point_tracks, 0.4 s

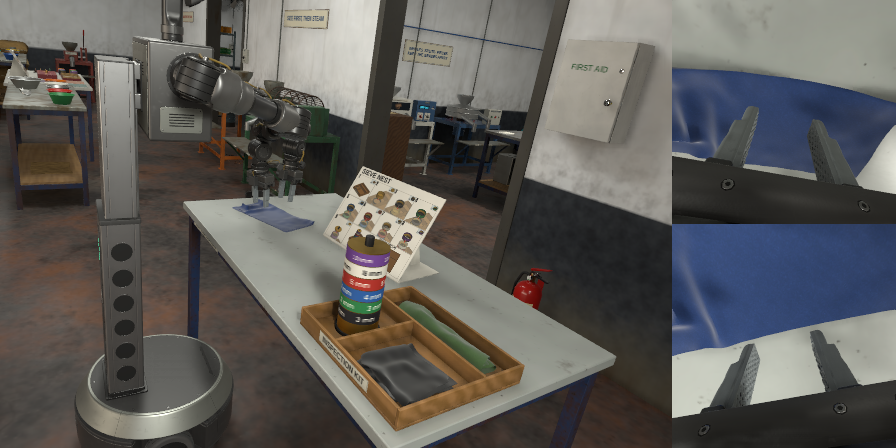R -294 -87 1852, -5 91 41, 75 30 -59, 51. L -208 -112 1954, -19 95 26, 73 31 -61, 50. Base. Camera 654, 12 -93 -34
0: (259.3, 171.4, 1.804)
1: (253.8, 198.4, 1.873)
2: (265.8, 203.3, 1.832)
10: (289.4, 167.4, 1.923)
11: (290.2, 198.3, 1.933)
12: (279.1, 193.6, 1.976)
base: (0.000, 0.000, 0.000)

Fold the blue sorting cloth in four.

0: (258.9, 173.8, 1.811)
1: (255.4, 201.3, 1.874)
2: (263.4, 204.8, 1.846)
10: (289.6, 169.9, 1.929)
11: (288.9, 199.8, 1.945)
12: (281.1, 196.7, 1.974)
